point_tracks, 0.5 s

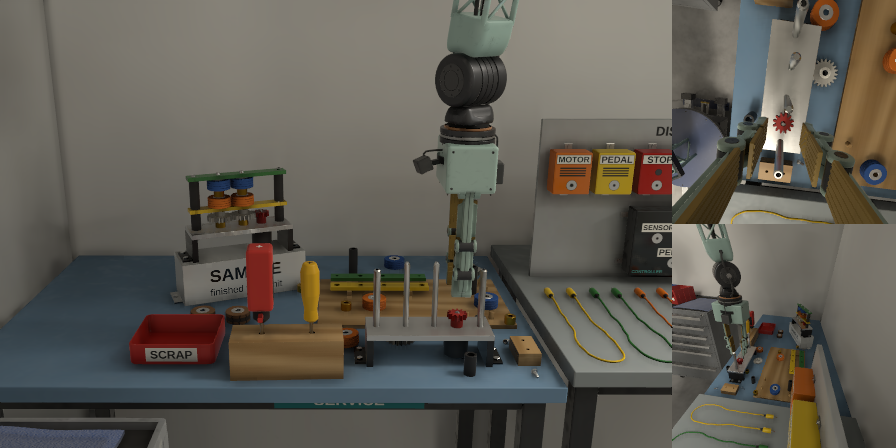R 213 92 1226, -1 96 29, 0 -29 96, 46. Camera 563, 0 -96 -29
0: (461.9, 209.6, 1.191)
1: (461.1, 283.1, 1.194)
2: (454.9, 269.4, 1.257)

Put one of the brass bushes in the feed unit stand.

0: (488.0, 169.6, 1.221)
1: (487.5, 241.1, 1.226)
2: (480.5, 230.6, 1.285)
